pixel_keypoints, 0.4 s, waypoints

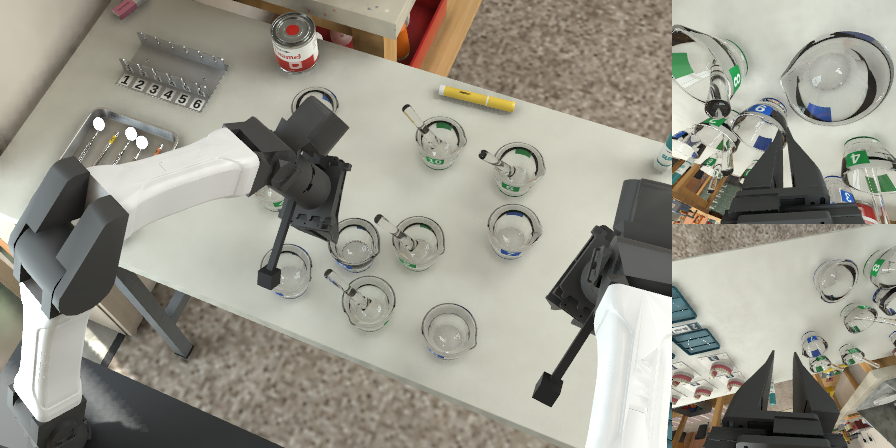R 270 104 906, 9 8 99, -80 -59 13, 25. L -7 19 1099, 40 26 88, -89 -13 44, 6. Camera 1041, -7 -44 -89

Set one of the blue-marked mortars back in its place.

R750635500744646500712612500 L454486498485520497497523500
